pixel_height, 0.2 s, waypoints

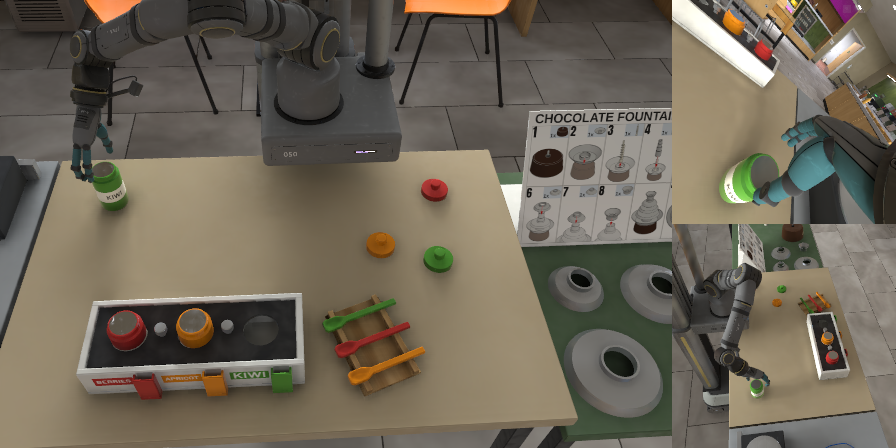R -449 835 851, 1 100 0, -26 0 -97, 71, tips 13 -2 105, 18 81 106, 3 81 105. Base. Camera 962, 2 77 64, 100 -2 0

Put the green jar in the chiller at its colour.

R098161120500502500501i500500500m500500500 B500500500
